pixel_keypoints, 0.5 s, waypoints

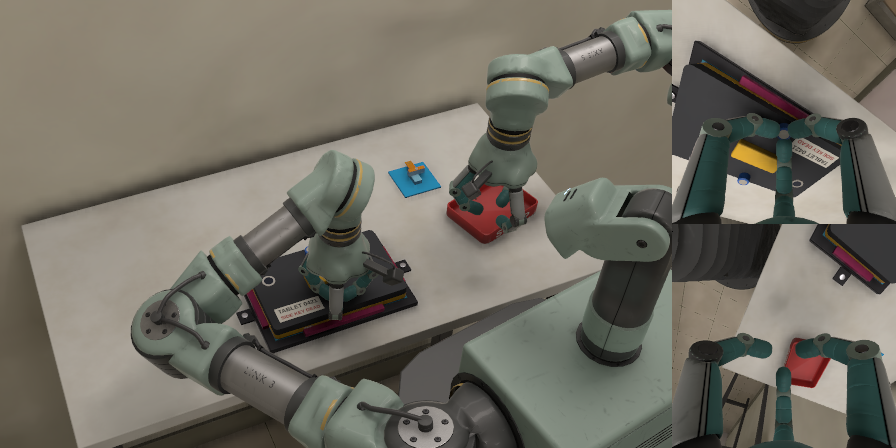R 234 -15 1357, -1 70 72, -39 -66 64, 30, tips 0 -23 133, 20 11 132, -20 11 132. L 2 115 1342, -1 70 72, -6 72 -70, 11, tips 0 14 132, 12 -7 132, -12 -6 132. Base. Camera 1081, 1 -70 -72

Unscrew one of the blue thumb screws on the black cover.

R666394500663501499646465501t500500500i500500500m500500500 L502533500494628499507601501t500503500i503498500m497498500 B500500500
